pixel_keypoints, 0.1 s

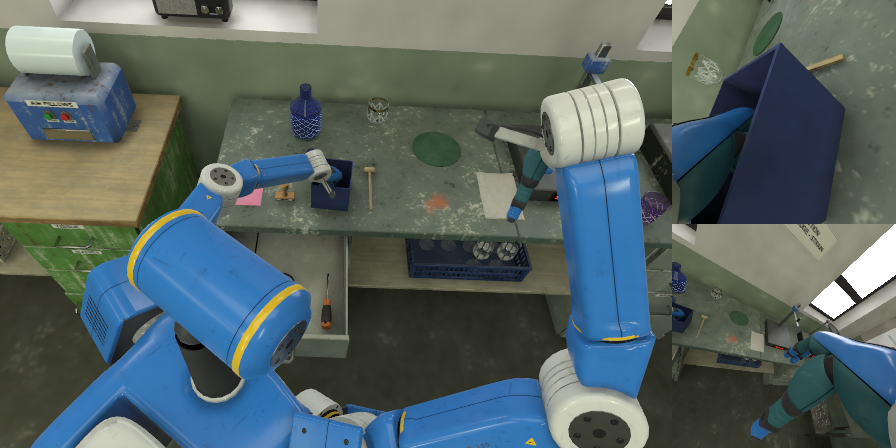R 273 -52 626, -5 59 80, 57 -65 51, 96, tips 15 -12 123, 21 106 124, 4 106 125. L -34 -104 1463, -26 55 79, -62 53 -58, 20, tips 17 -22 107, 17 -70 107, 6 -45 66. Base. Camera 1317, 5 -59 -81

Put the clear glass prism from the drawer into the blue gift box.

R730346500 L498417500486455502492448498t499498499i500503499m500500500 B500500500
